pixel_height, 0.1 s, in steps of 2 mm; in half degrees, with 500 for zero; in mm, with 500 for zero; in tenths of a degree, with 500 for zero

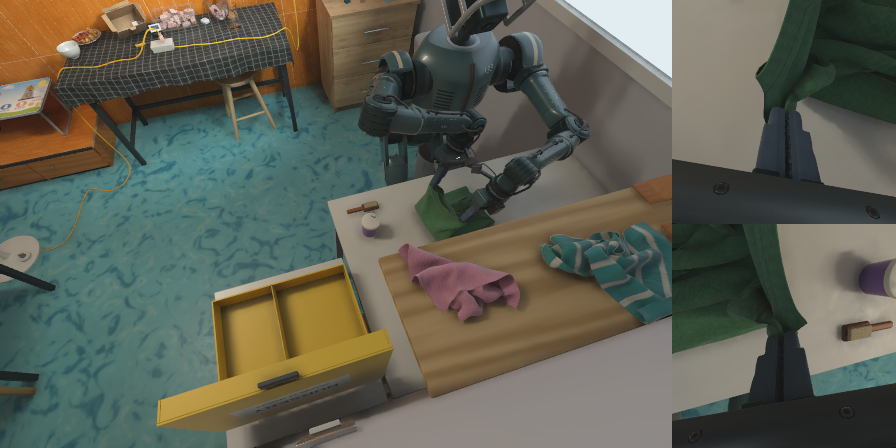R 311 808 632, -28 93 -25, -85 -36 -38, 3. L 378 808 487, -36 93 -8, 85 36 38, 2. Base. Camera 1730, -2 86 50, 100 3 0

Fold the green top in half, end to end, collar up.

R431180461500502500497 L460218461500502500498 B497511507
